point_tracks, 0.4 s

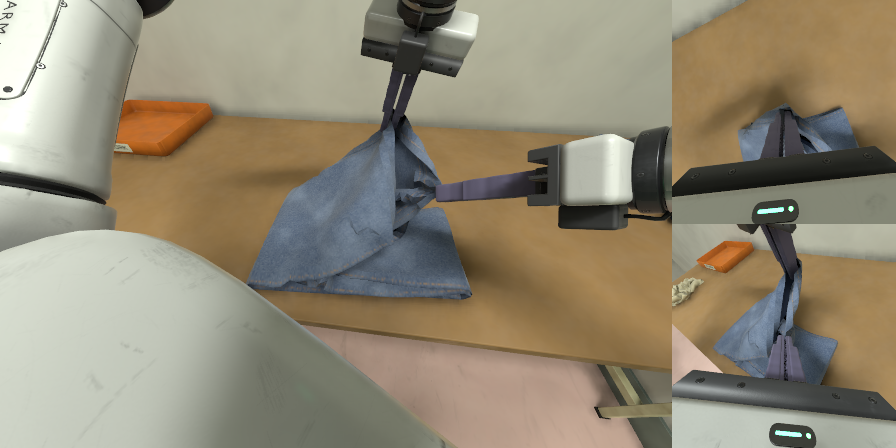R 161 -44 322, -47 -3 88, 88 -5 47, 2. L 99 -185 416, -2 37 93, 95 31 -10, 4. Base. Head 35 48. Camera 1184, 0 -67 -74
0: (560.6, 180.2, 0.216)
1: (442.1, 192.1, 0.317)
2: (452.0, 192.2, 0.327)
10: (409.7, 53.7, 0.304)
11: (394.8, 125.0, 0.414)
12: (382.2, 121.6, 0.417)
base: (0.000, 0.000, 0.000)
head: (0.611, 0.837)

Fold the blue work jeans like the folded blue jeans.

0: (561.2, 202.9, 0.237)
1: (450.7, 209.2, 0.339)
2: (458.9, 211.7, 0.348)
10: (429.2, 80.2, 0.331)
11: (405.4, 142.1, 0.439)
12: (395.6, 138.9, 0.440)
